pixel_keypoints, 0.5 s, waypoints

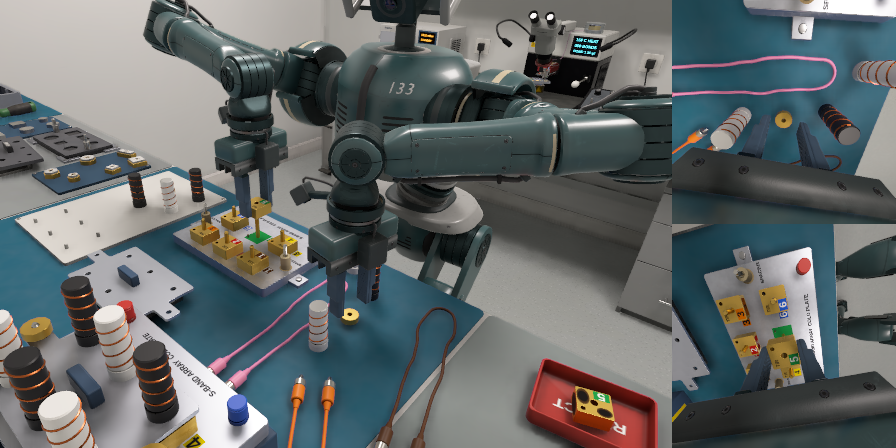R -133 -32 770, -2 87 49, 64 -36 68, 35. L 20 102 621, -3 87 49, 77 -29 56, 38. Base. Camera 430, 3 -87 -49

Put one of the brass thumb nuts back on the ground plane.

R415369502415475517424470486 L517502506528605506496630506
